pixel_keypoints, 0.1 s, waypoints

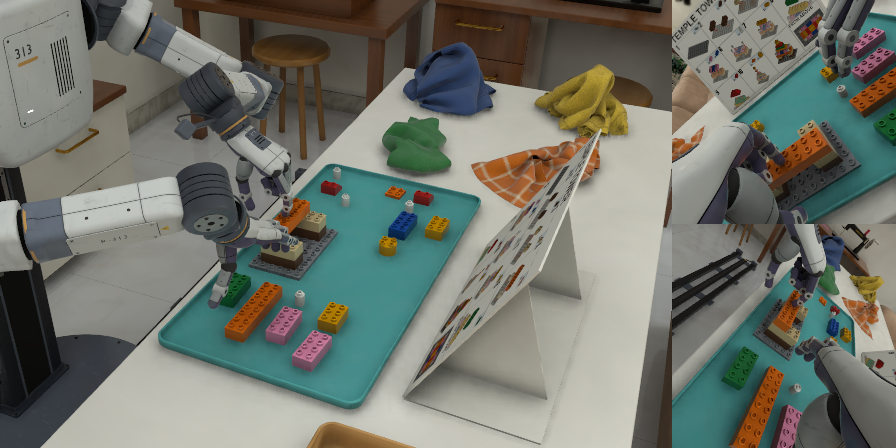R -137 82 1202, -2 85 53, 41 -47 78, 96, tips 15 -35 107, 21 128 108, 4 129 109, -13 130 105, -31 124 84. L -119 -29 1397, 3 86 52, -91 -19 36, 32, tips 15 -15 124, 14 -82 125, 6 -44 74, -10 -41 66, -21 -39 59. Camera 800, 2 -85 -53

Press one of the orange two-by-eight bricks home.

R407478500389613500428552500t501500500i500500500m500501499r500501499l500499500 L429397507418483507443492510t500500500i503507501m500500500r500500500l500500499
